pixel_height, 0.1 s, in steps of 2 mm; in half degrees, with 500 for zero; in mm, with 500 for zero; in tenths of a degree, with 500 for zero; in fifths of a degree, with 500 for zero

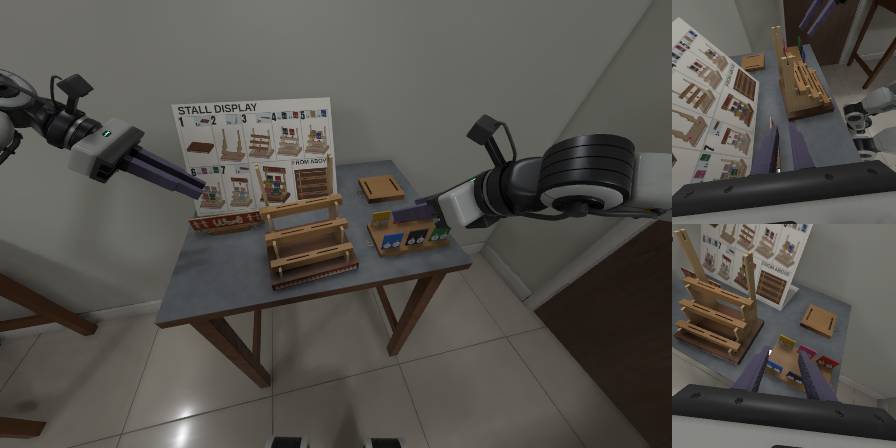R 154 301 355, -35 70 62, 85 -4 52, 53. L -297 276 395, 70 70 15, 21 0 -98, 20. Base. Head 1 44. Camera 1248, 0 69 72, 100 0 0

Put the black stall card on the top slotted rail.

R421216464502518503500 L195187486 B500500500
